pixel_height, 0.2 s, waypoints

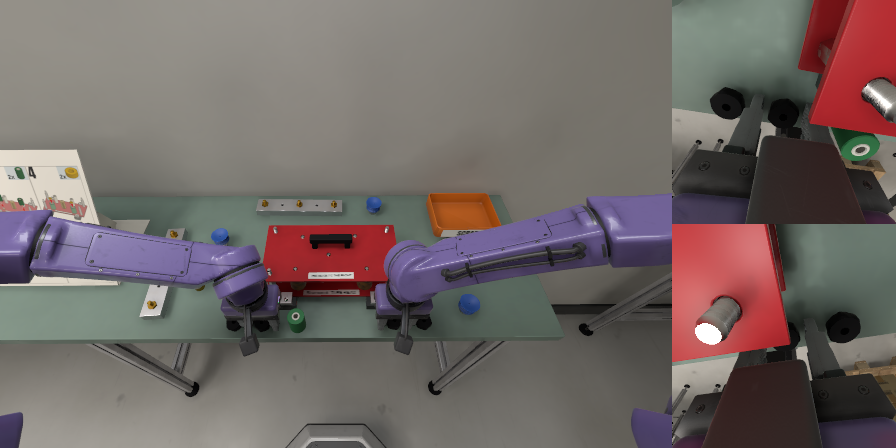R 120 622 237, 0 100 0, 100 0 1, 45. L -151 622 235, 0 100 0, 100 0 1, 44. Base. Head 0 52. Camera 638, 0 78 62, 100 0 0

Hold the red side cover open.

R394318029 L259317039500500500500 E499500
